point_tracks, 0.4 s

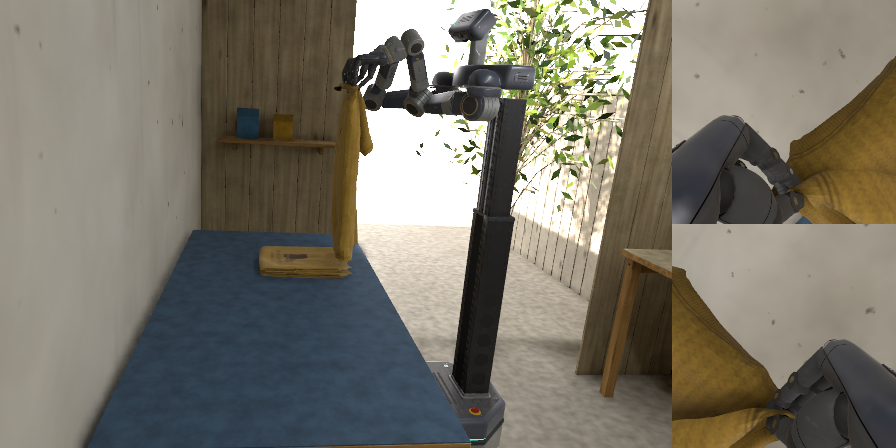R 48 -538 2073, -44 88 18, -85 -33 -41, 0, tips 15 35 124, 22 47 125, 4 44 124, -13 47 122, -27 49 109. L 67 -483 1865, -43 88 18, 90 44 1, 0, tips 17 -33 124, 21 -47 125, 8 -47 126, -12 -47 121, -27 -49 110. Base. Camera 1494, 7 -97 -25
0: (361.3, 54.0, 2.051)
1: (349.6, 84.4, 2.077)
2: (345.2, 82.1, 2.069)
3: (0.015, 0.035, 0.124)
4: (0.022, 0.047, 0.125)
5: (0.004, 0.044, 0.124)
6: (-0.013, 0.047, 0.122)
7: (-0.027, 0.049, 0.109)
10: (369.8, 51.1, 1.843)
11: (357.0, 85.0, 1.865)
12: (351.8, 82.4, 1.865)
13: (0.017, -0.033, 0.124)
14: (0.021, -0.047, 0.125)
15: (0.008, -0.047, 0.126)
16: (-0.012, -0.047, 0.121)
17: (-0.027, -0.049, 0.110)
base: (0.000, 0.000, 0.000)

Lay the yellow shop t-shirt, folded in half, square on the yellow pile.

0: (360.8, 54.1, 2.049)
1: (349.1, 84.5, 2.075)
2: (344.7, 82.3, 2.067)
3: (0.019, 0.068, 0.108)
4: (0.018, 0.029, 0.115)
5: (0.005, 0.037, 0.120)
10: (369.3, 51.2, 1.841)
11: (356.4, 85.1, 1.863)
12: (351.2, 82.6, 1.863)
13: (0.020, -0.067, 0.109)
14: (0.019, -0.029, 0.115)
15: (0.005, -0.037, 0.120)
17: (-0.027, -0.050, 0.109)
